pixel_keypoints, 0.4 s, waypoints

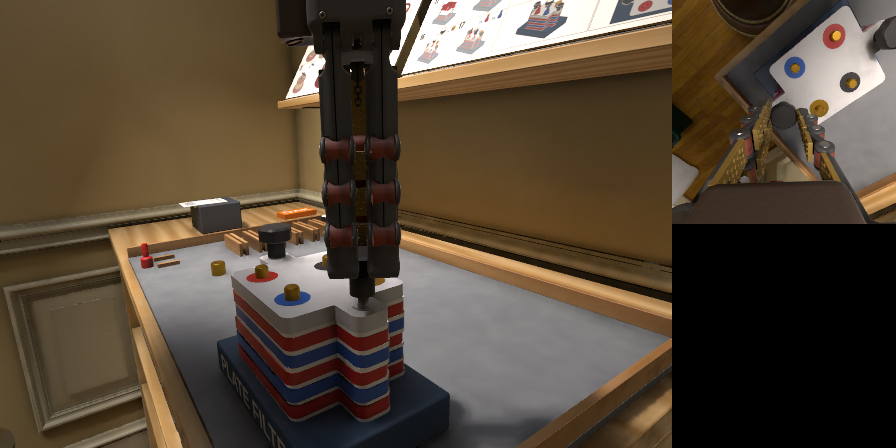R 18 9 281, 4 97 23, 5 -23 97, 32. Camera 252, -4 -97 -23

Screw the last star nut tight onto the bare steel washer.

R520252502525541517525516490
